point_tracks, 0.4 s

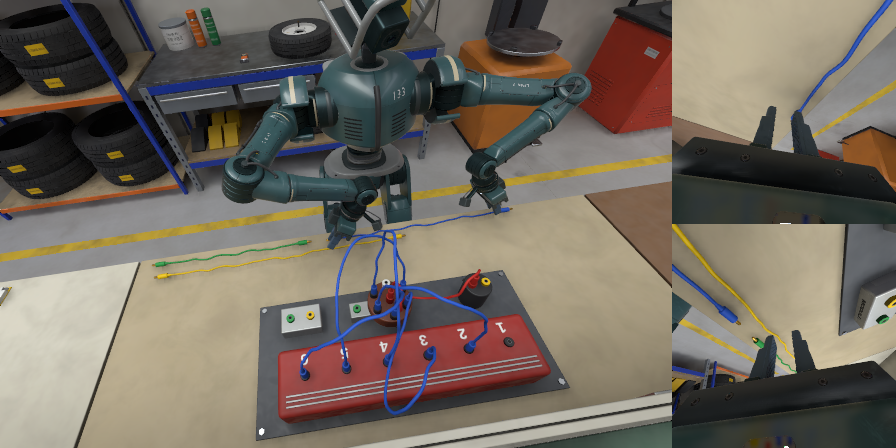R -12 53 913, -40 67 63, -4 67 -74, 23. L 509 -53 971, 53 52 67, -26 -65 71, 23. Base. Camera 832, -8 -64 -76
0: (348.0, 213.2, 0.837)
1: (331.4, 235.4, 0.928)
2: (330.7, 245.6, 0.897)
10: (485.8, 184.1, 0.891)
11: (488.6, 202.6, 0.987)
12: (497.1, 210.8, 0.956)
base: (0.000, 0.000, 0.000)

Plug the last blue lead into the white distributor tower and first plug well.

0: (357.6, 206.3, 0.909)
1: (333.4, 224.4, 0.989)
2: (334.9, 234.3, 0.961)
10: (489.9, 183.2, 0.937)
11: (500.9, 195.4, 1.023)
12: (507.9, 204.1, 0.994)
